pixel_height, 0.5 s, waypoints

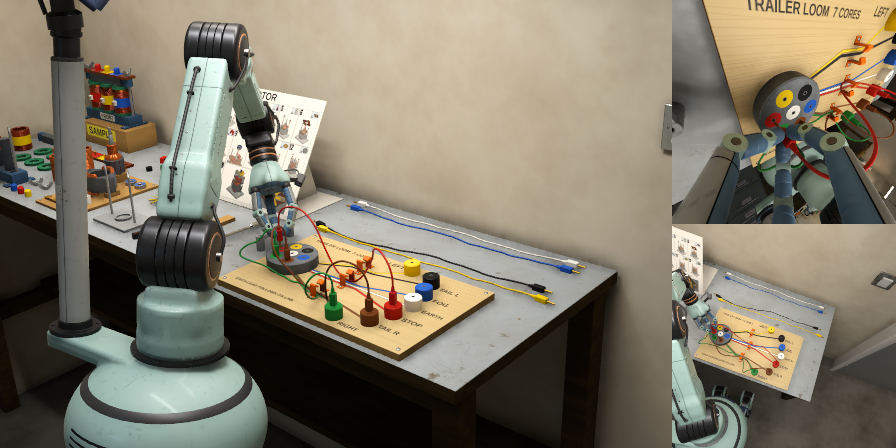R -153 704 1684, 18 81 -55, 19 -58 -79, 6, tips 0 -8 145, 11 5 147, -12 5 147. Base. Camera 782, -2 38 92, 100 5 0

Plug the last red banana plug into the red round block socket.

R278236064500500500494t500504498i482496490m518496491 B500500500
